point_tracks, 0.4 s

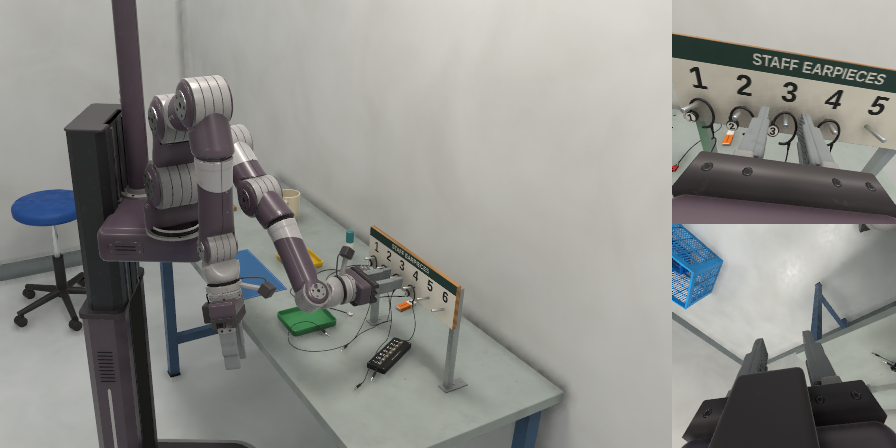R -196 261 1374, 13 98 14, 5 -15 99, 48. L 134 131 1695, 84 -13 53, 53 40 -75, 37. Base. Camera 1024, 3 -91 -41
0: (224.9, 297.4, 1.357)
1: (231.1, 362.7, 1.341)
2: (237.8, 351.0, 1.407)
10: (349.1, 286.4, 1.632)
11: (397.5, 283.0, 1.674)
12: (383.5, 272.1, 1.717)
base: (0.000, 0.000, 0.000)

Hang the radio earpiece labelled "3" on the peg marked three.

0: (225.0, 297.4, 1.357)
1: (231.2, 362.7, 1.341)
2: (237.9, 351.0, 1.407)
10: (349.3, 286.6, 1.632)
11: (399.3, 284.4, 1.669)
12: (382.3, 271.1, 1.721)
